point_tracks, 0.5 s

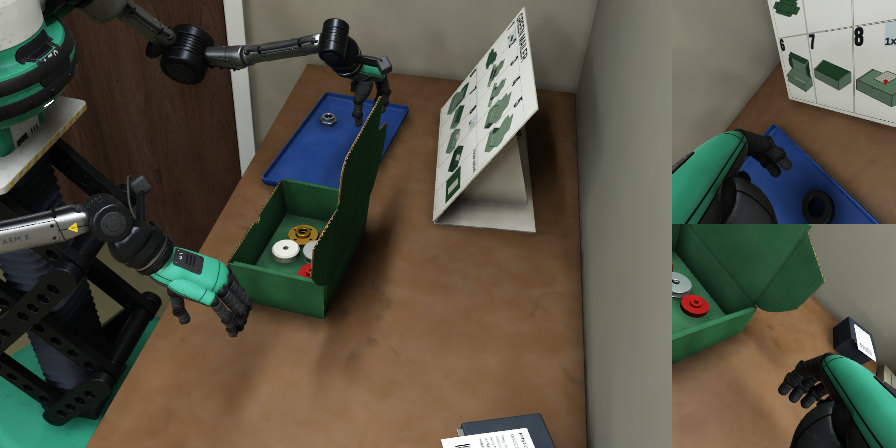R -181 131 1033, -1 77 64, 100 -1 2, 56, tips 15 12 125, 21 82 125, 4 82 125, -12 83 121, -27 85 110. L 70 -232 1508, -1 78 63, -60 50 -62, 57, tips 15 -11 124, 24 -82 125, 7 -83 126, -10 -40 66, -22 -39 59. Base. Camera 1656, 0 -77 -64
0: (199.2, 252.2, 0.956)
1: (181.9, 314.8, 1.032)
2: (235.1, 314.2, 1.034)
3: (0.015, 0.012, 0.125)
4: (0.021, 0.082, 0.125)
5: (0.004, 0.082, 0.125)
6: (-0.012, 0.083, 0.121)
7: (-0.027, 0.085, 0.110)
10: (370.4, 59.1, 1.433)
11: (357.6, 119.5, 1.484)
12: (378.6, 104.5, 1.532)
13: (0.015, -0.011, 0.124)
14: (0.024, -0.082, 0.125)
15: (0.007, -0.083, 0.126)
16: (-0.010, -0.040, 0.066)
17: (-0.022, -0.039, 0.059)
base: (0.000, 0.000, 0.000)

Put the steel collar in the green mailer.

0: (198.8, 252.3, 0.956)
1: (181.6, 314.9, 1.032)
2: (234.7, 314.3, 1.034)
3: (0.015, 0.012, 0.124)
4: (0.021, 0.083, 0.125)
6: (-0.012, 0.082, 0.121)
10: (370.0, 78.1, 1.463)
11: (357.7, 136.7, 1.515)
12: (378.2, 121.1, 1.563)
13: (0.015, -0.010, 0.124)
16: (-0.010, -0.040, 0.065)
17: (-0.021, -0.039, 0.058)
